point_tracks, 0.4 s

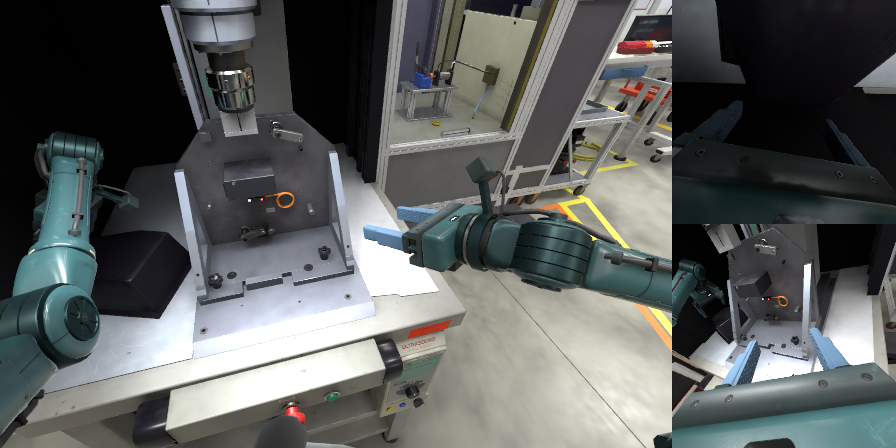R 81 -2 466, -67 -16 73, 72 -37 58, 70. L -518 39 589, -48 72 49, 5 59 -81, 110. Base. Head -9 40. Camera 564, 0 -77 -64
0: (464.5, 236.9, 0.379)
1: (368.6, 233.1, 0.440)
2: (405.3, 211.6, 0.492)
10: (71.1, 195.7, 0.530)
11: (43.5, 266.8, 0.537)
12: (87.9, 223.5, 0.642)
base: (0.000, 0.000, 0.000)
head: (-0.151, 0.690)

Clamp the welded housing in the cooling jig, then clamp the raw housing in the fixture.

0: (464.4, 236.9, 0.379)
1: (368.6, 233.1, 0.440)
2: (405.3, 211.6, 0.492)
10: (74.2, 210.8, 0.544)
11: (47.3, 280.0, 0.551)
12: (90.1, 235.4, 0.656)
